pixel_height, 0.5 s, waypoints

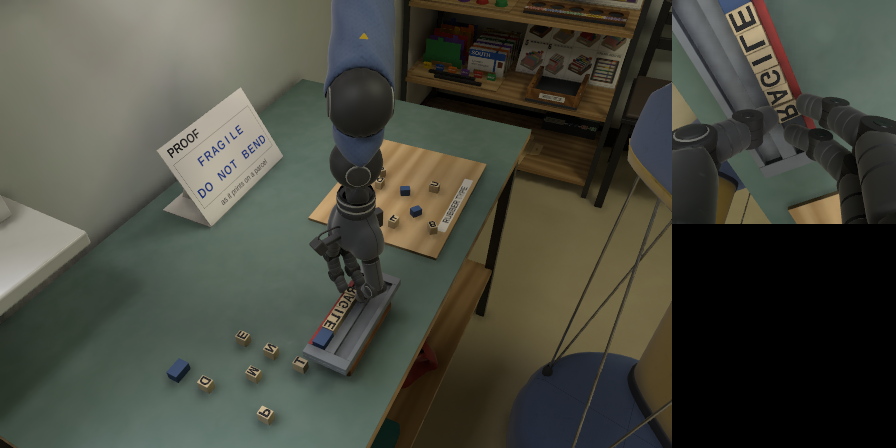R 4 715 642, -2 100 -1, -56 0 83, 9, tips 0 -16 176, 15 20 178, -15 11 175. Camera 797, -3 66 75, 100 4 0

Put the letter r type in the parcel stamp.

R355286082500500500506t500498500i500502500m500503500
